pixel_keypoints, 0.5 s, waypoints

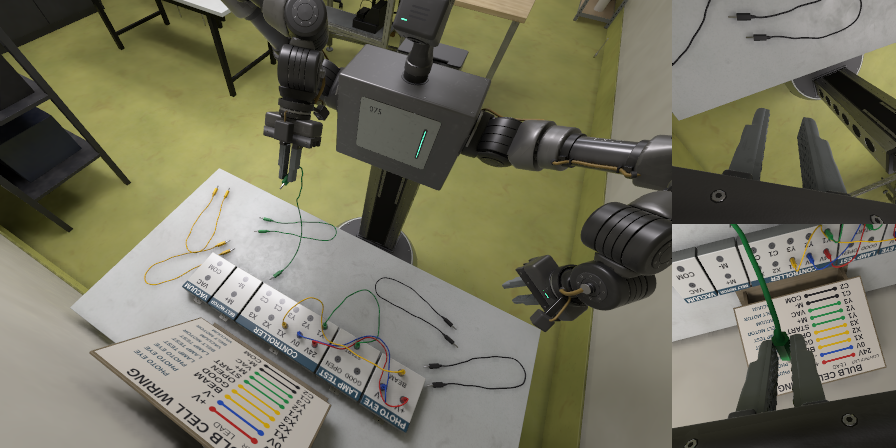R -105 -108 653, -18 88 43, 90 33 -29, 12. L 384 146 645, -12 29 95, -50 -84 19, 26. Base. Camera 946, 3 -53 -84

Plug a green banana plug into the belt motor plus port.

R436228293442344279452342289 L723592500 B500500500
